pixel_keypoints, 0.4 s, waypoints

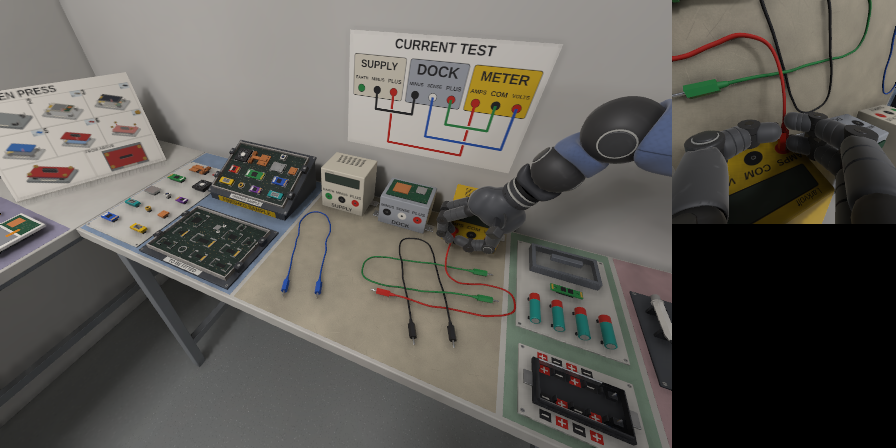R 274 34 710, -36 47 80, -79 -61 0, 4, tips 0 -15 159, 15 9 160, -15 14 161. Camera 530, -1 -76 -65

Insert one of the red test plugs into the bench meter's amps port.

R653480503617521502612515502t500521485i500483489m500481488
